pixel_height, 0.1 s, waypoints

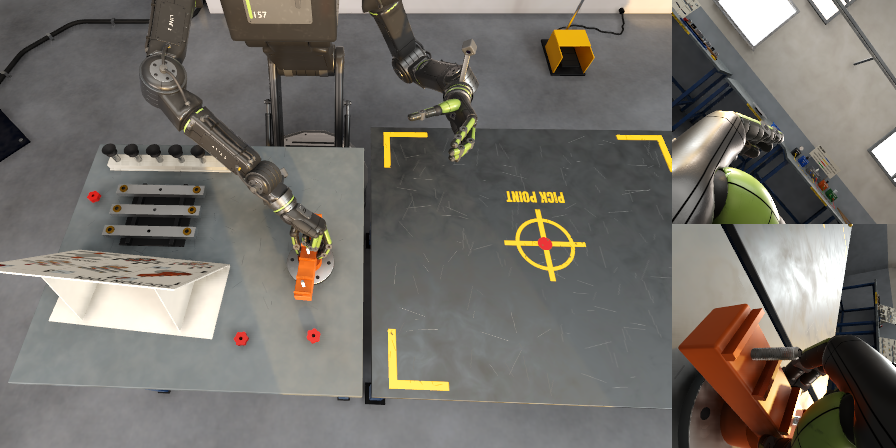R -88 905 382, -6 83 -56, 99 0 -11, 34, tips 15 20 124, 23 69 125, 6 69 125, -10 43 57, -21 40 53. L 181 625 524, -81 -13 -57, -59 17 79, 96, tips 15 12 123, 21 -106 124, 4 -106 125, -13 -107 122, -28 -104 102. Base. Camera 965, -2 89 45, 100 3 0

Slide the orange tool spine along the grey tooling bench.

R308251060500500500485t504536487i498481494m499482493r500500500l500500499 L433130340500500500500 B500501500
